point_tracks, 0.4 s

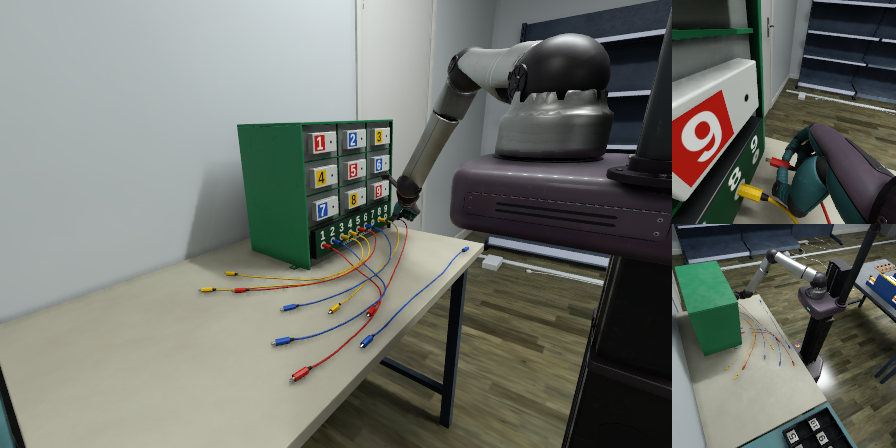R 223 -12 1202, -34 71 62, 67 -28 69, 2, tips 19 34 106, 18 57 108, 7 45 64, -10 43 56, -22 42 51. Base. Camera 418, -3 -95 -31
0: (409.8, 195.2, 1.128)
1: (392.8, 220.5, 1.195)
2: (396.0, 218.9, 1.210)
3: (0.019, 0.034, 0.106)
4: (0.018, 0.057, 0.108)
5: (0.007, 0.045, 0.064)
6: (-0.010, 0.043, 0.056)
7: (-0.022, 0.042, 0.051)
base: (0.000, 0.000, 0.000)

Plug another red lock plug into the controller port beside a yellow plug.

0: (405.5, 194.7, 1.138)
1: (389.1, 219.8, 1.205)
2: (392.0, 218.4, 1.219)
3: (0.019, 0.038, 0.104)
4: (0.019, 0.053, 0.106)
7: (-0.021, 0.041, 0.051)
